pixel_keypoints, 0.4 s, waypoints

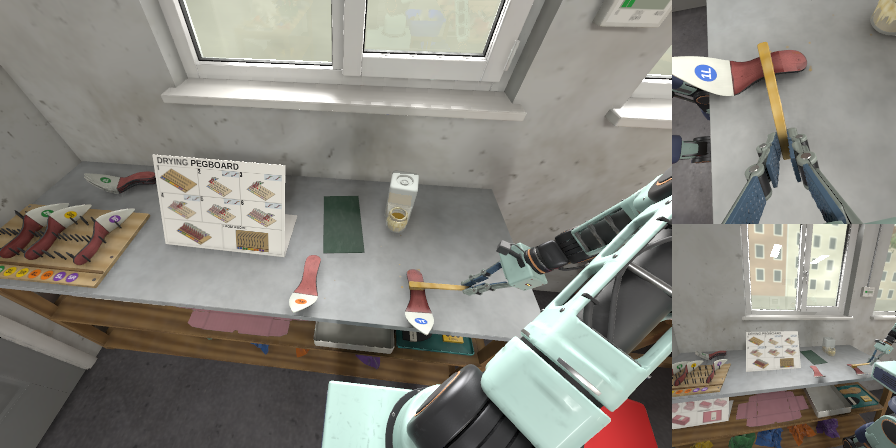R 387 181 790, -48 49 73, 7 -80 59, 13. Base. Head 6 49. Camera 762, 0 -66 -75

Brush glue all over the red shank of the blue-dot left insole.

R680569494641598499639586492 B500500500 E499500
